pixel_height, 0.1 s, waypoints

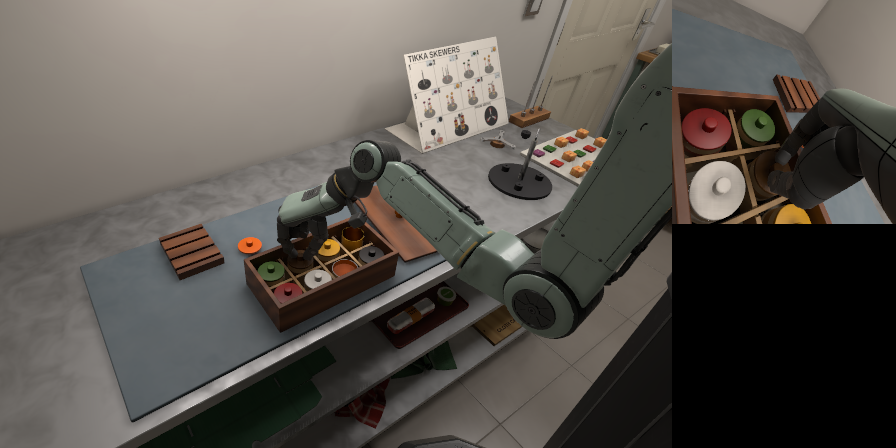R -42 624 659, -2 100 1, -98 -3 18, 1, tips 20 42 148, 22 71 149, 8 54 76, -14 52 67. Base. Camera 704, 3 64 77, 100 -5 0

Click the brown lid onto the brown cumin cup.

R300251078500500500501t500499500i500501500m500499500r500499500 B500500501
